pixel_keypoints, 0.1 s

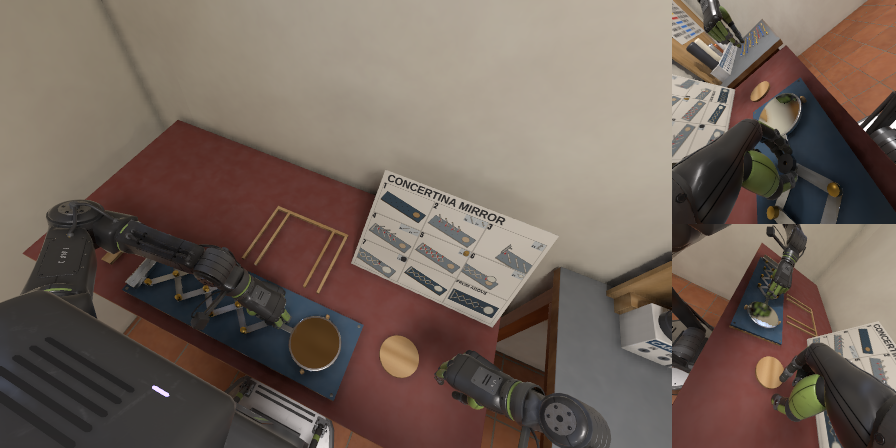R 223 323 615, -6 54 84, -72 -60 34, 10, tips 15 29 125, 15 64 125, 7 43 74, -10 40 66, -21 39 59. L -164 236 775, -6 54 84, -95 -30 12, 23, tips 15 -27 124, 23 -65 126, 6 -65 125, -9 -40 61, -21 -39 55. Base. Camera 838, 6 -54 -84

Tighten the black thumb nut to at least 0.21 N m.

R638731500619753499604732502t500500500i500500500m500501499r500500500l501499499 L427616502430634504437645499t501489497i499506499m500505498r499500497l500500499 B500500500
